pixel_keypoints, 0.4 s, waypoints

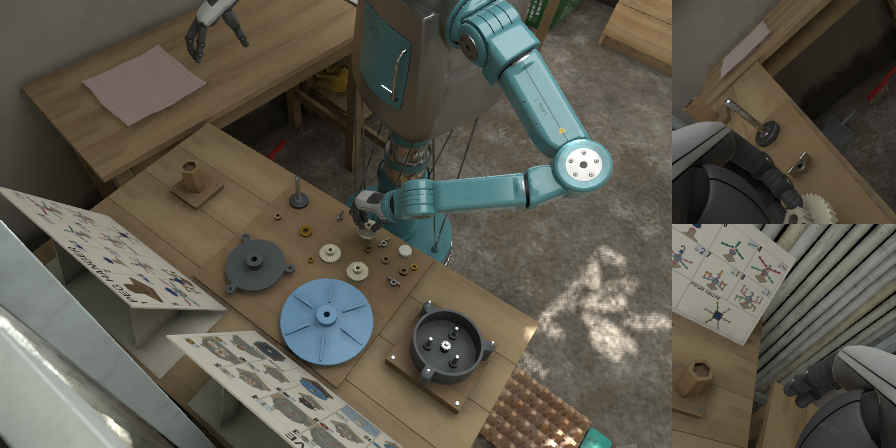R -266 -404 1104, -1 59 81, -88 38 -28, 96, tips 15 -12 123, 21 106 124, 4 106 125. L 77 0 1110, -4 56 83, 79 52 -32, 11, tips 16 -33 124, 21 -61 125, 4 -58 126. Camera 973, 1 -58 -81

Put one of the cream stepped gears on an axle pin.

R374164500 L558470437554523444547515442t501485495i500509497m500506497
